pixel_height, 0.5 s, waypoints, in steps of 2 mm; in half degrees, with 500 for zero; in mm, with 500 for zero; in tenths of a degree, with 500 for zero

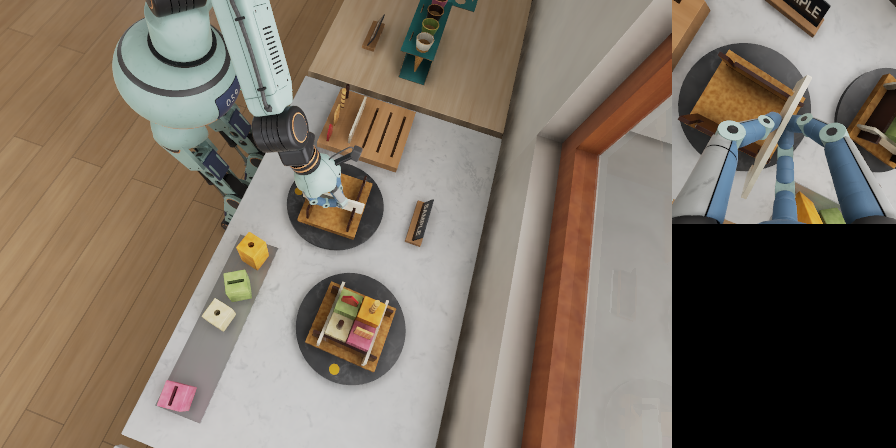R 58 786 408, 45 89 -5, -25 7 -96, 3, tips 0 -11 147, 6 5 146, -6 6 145. Base. Camera 1734, 6 91 41, 100 -7 0

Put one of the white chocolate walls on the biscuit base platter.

R335203469500505500497t500512494i490492493m509493493 B500500500
